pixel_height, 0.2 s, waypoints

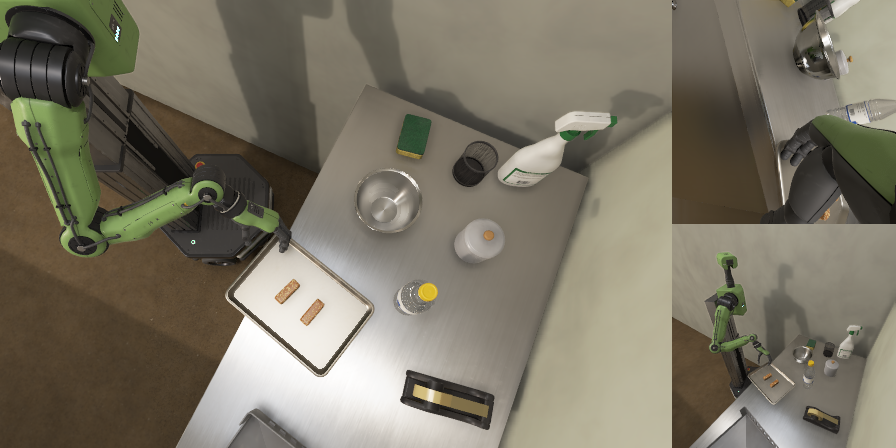R -165 1000 223, -5 87 -49, 100 7 2, 67, tips 15 6 124, 22 87 125, 4 88 125, -12 88 122. Camera 1024, 1 97 26, 100 -1 0

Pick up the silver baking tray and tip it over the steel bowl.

R270227022508498499501t500499500i501500500m500499500r500501500
